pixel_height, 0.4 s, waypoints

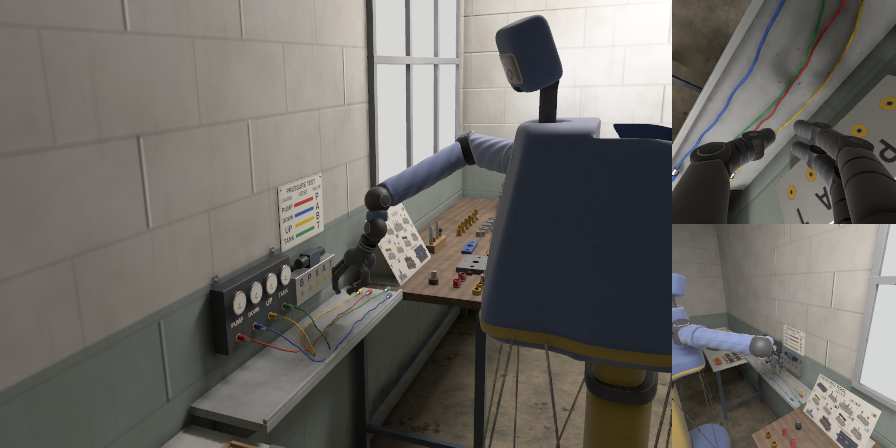R 4 721 1997, -41 87 28, -91 -37 -19, 21, tips 0 -23 176, 15 21 178, -15 21 178. Base. Camera 841, -1 24 97, 100 4 0

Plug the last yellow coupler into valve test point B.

R356283096473539479501t500501500i500500500m500500500 B500500500
